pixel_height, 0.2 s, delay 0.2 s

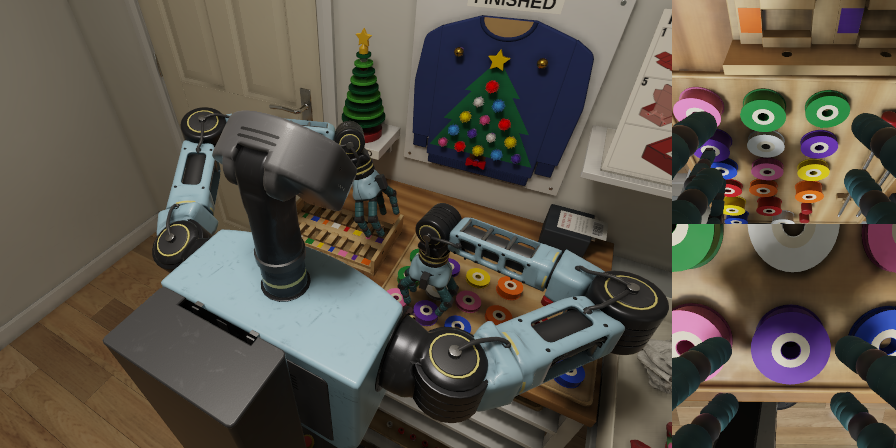R 173 733 563, 0 100 0, 88 0 -48, 56, tips 19 -36 131, 19 36 131, -19 36 131, -19 -36 131. L 86 650 740, 34 92 -19, 49 0 87, 73, tips 19 45 131, 19 -45 132, -19 -45 132, -19 45 132. Base. Camera 802, -3 66 75, 100 4 0

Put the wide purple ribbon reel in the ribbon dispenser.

R426307034500500500491t500505500i500495500m500495500r500505500 L381219152500500500501t500500499i500500500m500500500r500500500 B500500500
